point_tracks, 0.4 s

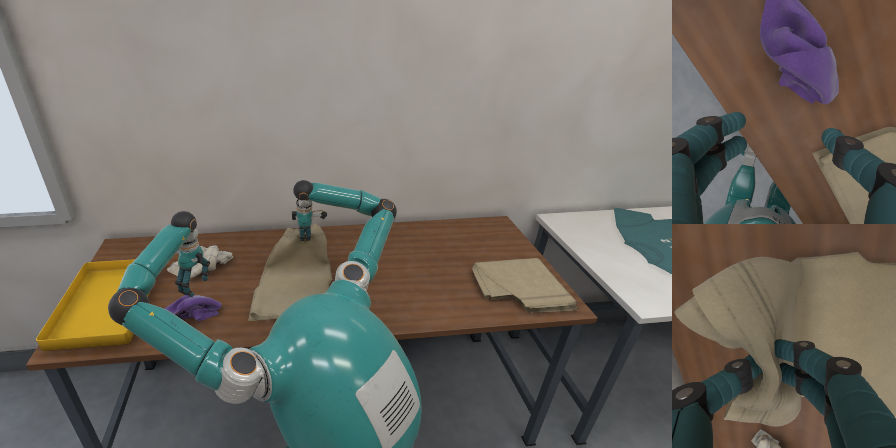R -119 51 1685, -2 72 69, 9 69 -72, 4, tips 0 -23 144, 12 -2 145, -12 -2 145. L -454 196 1415, -1 85 53, 40 -48 78, 65, tips 0 42 146, 12 -40 147, -12 -40 147. Base. Camera 1877, 0 -85 -52
0: (303.5, 213.4, 1.602)
1: (304.1, 234.1, 1.694)
2: (304.4, 238.5, 1.676)
3: (0.000, -0.023, 0.144)
4: (0.012, -0.002, 0.145)
5: (-0.012, -0.002, 0.145)
10: (189.3, 253.4, 1.352)
11: (203.8, 275.9, 1.448)
12: (186.8, 291.2, 1.382)
13: (0.000, 0.042, 0.146)
14: (0.012, -0.040, 0.147)
15: (-0.012, -0.040, 0.147)
base: (0.000, 0.000, 0.000)

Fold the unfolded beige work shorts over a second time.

0: (304.0, 220.2, 1.554)
1: (304.5, 239.2, 1.650)
2: (304.8, 243.3, 1.637)
3: (0.000, -0.001, 0.135)
4: (0.012, -0.019, 0.135)
5: (-0.012, -0.018, 0.136)
15: (-0.012, -0.041, 0.147)
